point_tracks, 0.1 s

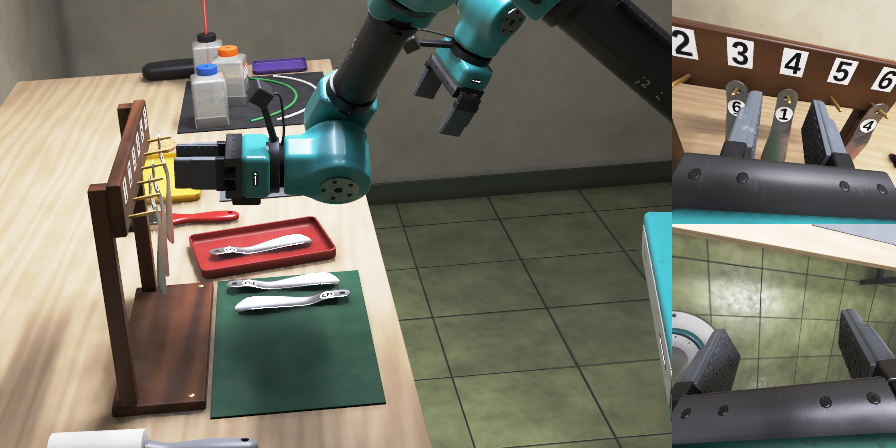R 164 -185 1792, -40 76 52, -33 -65 69, 94. L -186 -72 1386, -100 1 -7, -7 -39 92, 40. Camera 1512, -6 -92 -40
0: (472.6, 44.8, 1.730)
1: (451.9, 128.6, 1.753)
2: (423.8, 87.5, 1.831)
10: (281.3, 164.0, 1.394)
11: (185.6, 156.6, 1.413)
12: (182.9, 173.1, 1.358)

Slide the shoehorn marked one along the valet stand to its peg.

10: (264.6, 166.7, 1.398)
11: (169.5, 161.1, 1.418)
12: (166.2, 177.6, 1.363)
